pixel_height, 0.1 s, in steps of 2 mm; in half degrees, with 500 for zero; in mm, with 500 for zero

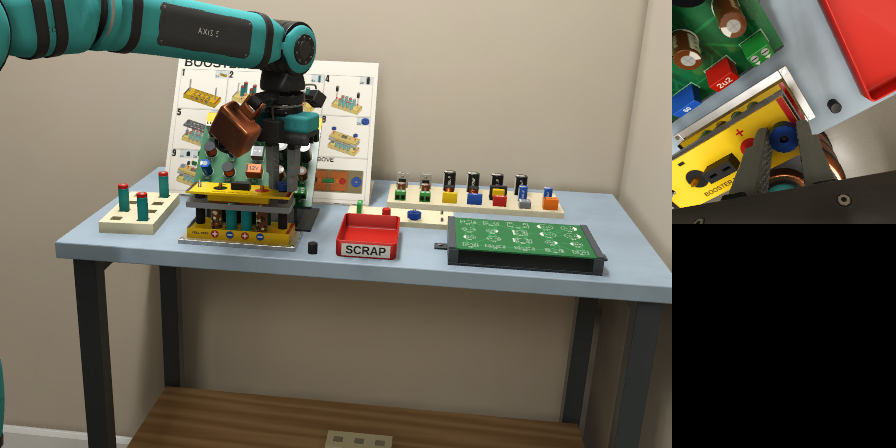R -78 356 1275, 1 100 0, 90 0 -43, 24. Camera 1312, 1 32 95, 100 -3 0

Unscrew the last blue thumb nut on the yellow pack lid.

R282182478500465500476
